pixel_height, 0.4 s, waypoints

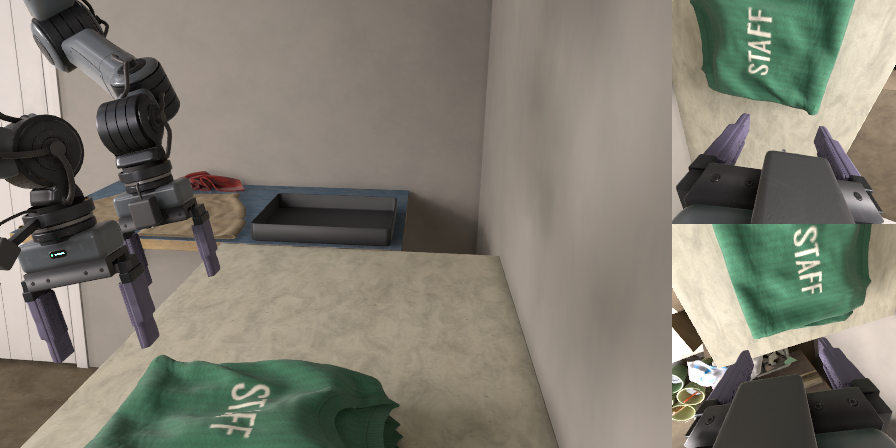R -248 320 661, 24 97 -4, 96 -24 -14, 93. L -218 319 875, 24 97 -3, -96 24 13, 93. Base. Camera 546, 0 27 96, 100 0 0

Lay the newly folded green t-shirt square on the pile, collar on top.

R127331239501500509500 L195264239501500509500 B500500500
